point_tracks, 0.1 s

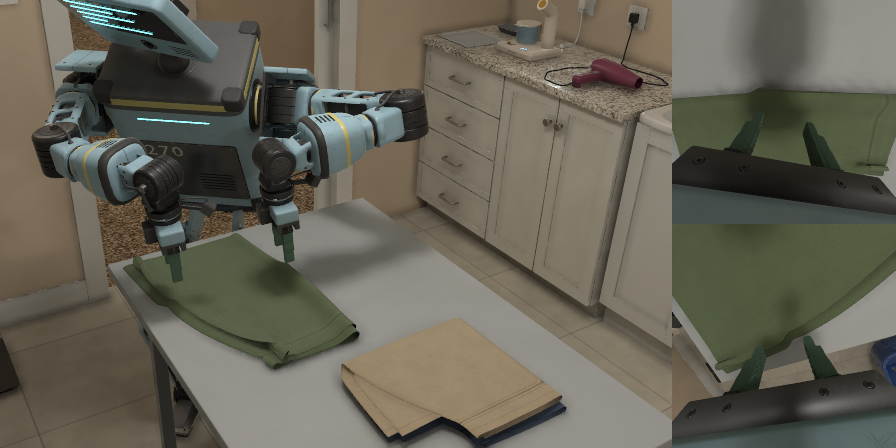R -325 85 1567, 1 81 58, 38 54 -75, 53. L -108 50 1633, 6 84 54, 36 49 -79, 56. Base. Camera 1723, 2 -88 -48
0: (164.2, 216.5, 1.497)
1: (168.7, 255.0, 1.594)
2: (176.8, 276.2, 1.539)
10: (277.3, 197.7, 1.568)
11: (288.8, 256.4, 1.602)
12: (277.5, 237.7, 1.663)
base: (0.000, 0.000, 0.000)

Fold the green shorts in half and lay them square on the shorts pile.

0: (170.3, 215.9, 1.496)
1: (171.3, 257.5, 1.588)
2: (182.2, 276.9, 1.533)
10: (281.5, 193.2, 1.583)
11: (292.1, 252.1, 1.615)
12: (277.7, 234.5, 1.675)
